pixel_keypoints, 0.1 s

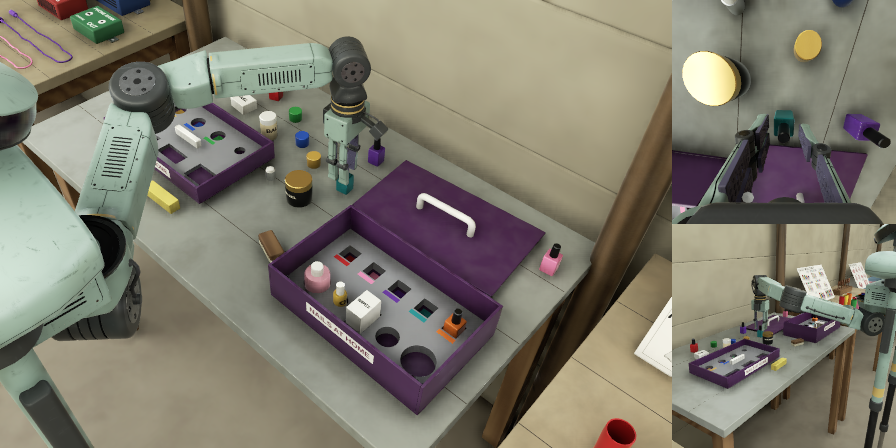R 20 -117 1306, -1 70 71, 56 -58 58, 38. Base. Camera 914, 1 -70 -71

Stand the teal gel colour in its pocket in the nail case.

R510353509502432510515413507 B500500500
